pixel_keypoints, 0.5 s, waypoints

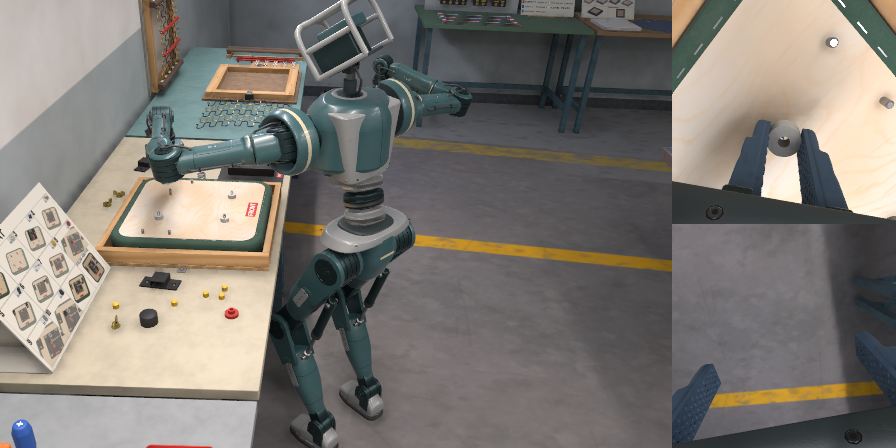R 160 -388 2380, -4 87 50, -100 -4 -2, 110. L -533 -144 2027, -4 86 50, 87 -22 45, 24. Base. Camera 1030, 4 -87 -50

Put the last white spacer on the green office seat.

R544297500 L330386497339437496329440498 B500500500
